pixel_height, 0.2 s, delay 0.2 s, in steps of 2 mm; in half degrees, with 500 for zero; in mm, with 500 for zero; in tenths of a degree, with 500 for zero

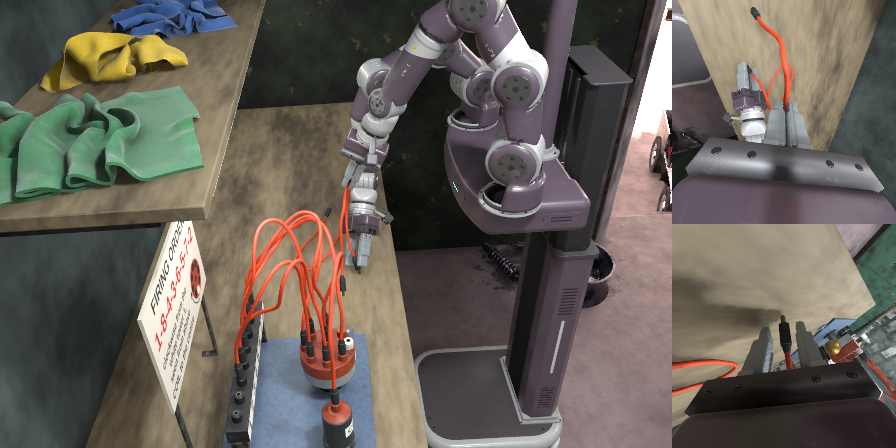R -5 979 1184, -16 71 -69, 71 -41 -58, 34. L -11 719 1163, -40 91 11, -89 -41 18, 6. Base. Camera 1831, -3 58 81, 100 6 0

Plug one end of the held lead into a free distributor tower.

R355261426500500500466 L348181556500500500494
